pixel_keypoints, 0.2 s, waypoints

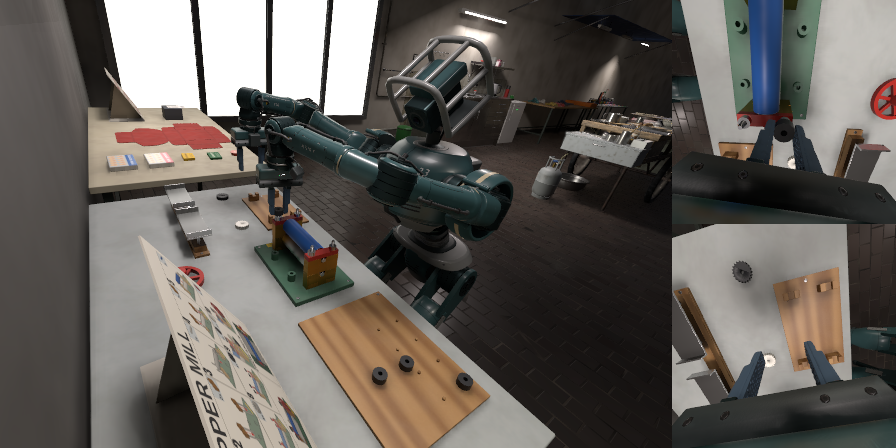R -280 -192 1047, -11 87 48, 83 -19 53, 55. L -154 -41 852, -11 87 48, -91 10 -40, 26. Base. Camera 522, 11 -87 -48

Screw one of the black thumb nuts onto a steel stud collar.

R414357500 L443412500439476506445476494 B500500500
